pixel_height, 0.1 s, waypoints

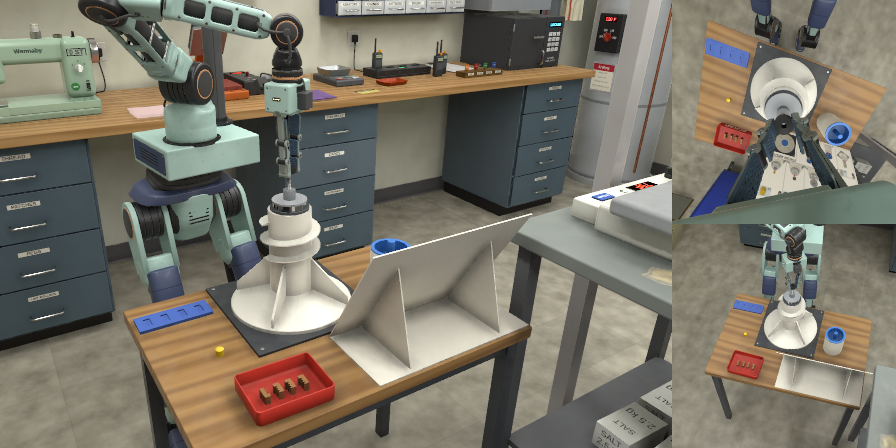R -97 394 1216, 0 100 0, 41 0 91, 28. Base. Camera 737, 1 40 92, 100 -1 0

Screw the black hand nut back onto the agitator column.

R288167337500501500472 B500500500
